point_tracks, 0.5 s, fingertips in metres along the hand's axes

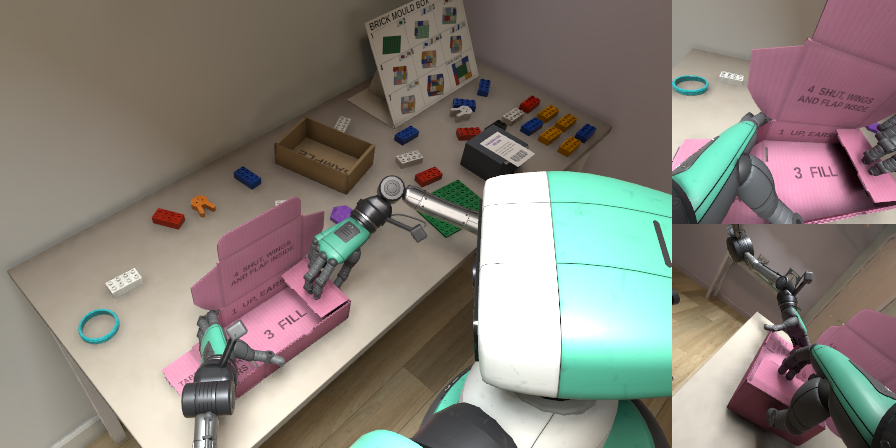R -18 120 1089, -32 81 50, -67 18 -72, 49, tips 15 15 125, 24 79 125, 6 78 125, -10 40 66, -21 39 59. L -152 203 1031, 54 4 84, 75 43 -50, 96, tips 15 36 106, 21 -130 107, 4 -131 108, -12 -131 104, -31 -125 84. Base. Camera 945, 5 -69 -73
0: (346.2, 235.8, 1.030)
1: (337.7, 280.9, 1.114)
2: (313.3, 290.2, 1.064)
3 thumb: (0.015, 0.015, 0.125)
4 index: (0.024, 0.079, 0.125)
5 middle: (0.006, 0.078, 0.125)
6 ring: (-0.010, 0.040, 0.066)
7 little: (-0.021, 0.039, 0.059)
10: (203.5, 343.1, 0.930)
11: (273.9, 351.4, 1.002)
12: (230.8, 317.6, 1.060)
13 thumb: (0.015, 0.036, 0.106)
14 index: (0.021, -0.130, 0.107)
15 middle: (0.004, -0.131, 0.108)
16 ring: (-0.012, -0.131, 0.104)
17 little: (-0.031, -0.125, 0.084)
base: (0.000, 0.000, 0.000)

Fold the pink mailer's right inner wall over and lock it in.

0: (328.2, 249.1, 1.013)
1: (334.8, 282.7, 1.113)
2: (315.2, 297.3, 1.085)
3 thumb: (0.016, 0.028, 0.123)
4 index: (0.023, 0.072, 0.125)
5 middle: (0.006, 0.072, 0.124)
6 ring: (-0.010, 0.040, 0.063)
7 little: (-0.021, 0.039, 0.057)
10: (205.1, 346.1, 0.936)
11: (274.1, 353.8, 1.010)
12: (231.2, 319.2, 1.066)
13 thumb: (0.002, 0.031, 0.108)
14 index: (0.022, -0.127, 0.109)
15 middle: (0.004, -0.130, 0.108)
16 ring: (-0.012, -0.132, 0.104)
17 little: (-0.030, -0.125, 0.084)
